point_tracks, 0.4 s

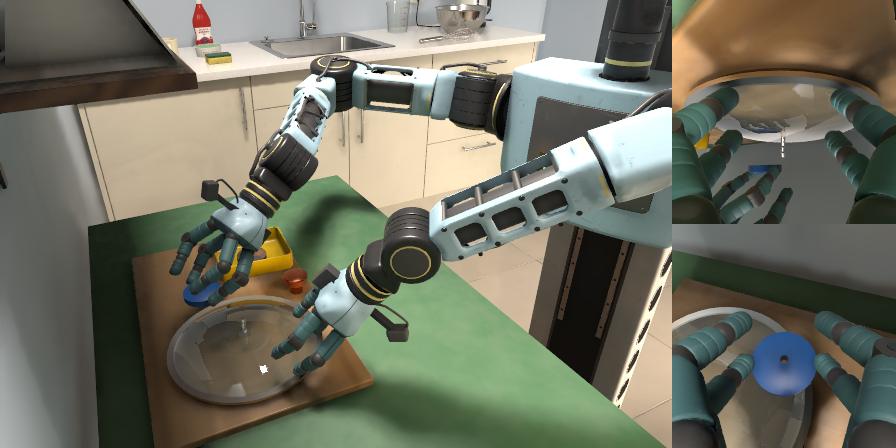R -200 82 716, -59 79 -16, -66 -35 66, 43, tips 19 -30 131, 19 30 131, -19 32 132, -19 -32 132. L -48 156 682, -61 60 52, -25 47 -84, 64, tips 18 41 131, 19 -40 131, -19 -42 131, -19 41 131. Base. Camera 512, -2 -88 -48
0: (247.2, 214.3, 0.735)
1: (206.5, 289.8, 0.695)
2: (185.7, 270.9, 0.737)
3: (0.019, -0.030, 0.131)
4: (0.019, 0.030, 0.131)
5: (-0.019, 0.032, 0.132)
6: (-0.019, -0.032, 0.132)
10: (355.1, 290.5, 0.619)
11: (289.9, 358.4, 0.646)
12: (309.2, 317.2, 0.717)
13: (0.018, 0.041, 0.131)
14: (0.019, -0.040, 0.131)
15: (-0.019, -0.042, 0.131)
16: (-0.019, 0.041, 0.131)
base: (0.000, 0.000, 0.000)

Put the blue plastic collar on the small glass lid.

0: (263.8, 236.6, 0.688)
1: (233.6, 322.4, 0.636)
2: (200.9, 304.9, 0.669)
4: (0.019, 0.029, 0.131)
5: (-0.019, 0.020, 0.129)
6: (-0.019, -0.020, 0.128)
10: (354.7, 295.1, 0.624)
11: (289.6, 363.5, 0.649)
12: (309.6, 320.8, 0.723)
13: (0.019, 0.042, 0.131)
14: (0.019, -0.041, 0.131)
16: (-0.019, 0.042, 0.131)
